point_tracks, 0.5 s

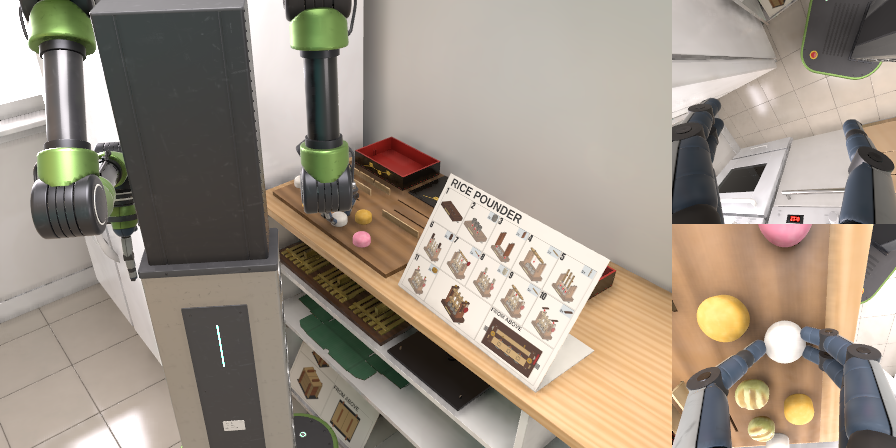R 9 -27 1734, 2 83 55, -80 34 -49, 36, tips 0 -27 145, 12 26 146, -12 27 147. L -472 60 1478, -1 67 74, 12 74 -66, 126, tips 0 75 145, 12 -74 147, -12 -74 147. Base. Camera 987, -2 -83 -56
0: (337.5, 175.4, 1.668)
1: (346.5, 210.0, 1.748)
2: (330.2, 216.9, 1.720)
3: (0.000, -0.027, 0.145)
4: (0.012, 0.026, 0.146)
5: (-0.012, 0.027, 0.147)
10: (122.5, 213.9, 1.389)
11: (131.9, 273.0, 1.430)
12: (137.5, 225.4, 1.527)
13: (0.000, 0.075, 0.145)
14: (0.012, -0.074, 0.147)
15: (-0.012, -0.074, 0.147)
base: (0.000, 0.000, 0.000)

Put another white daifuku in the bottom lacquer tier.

0: (340.6, 164.0, 1.648)
1: (347.7, 200.6, 1.723)
2: (335.0, 205.3, 1.705)
3: (0.000, -0.023, 0.144)
4: (0.012, 0.022, 0.145)
5: (-0.012, 0.022, 0.146)
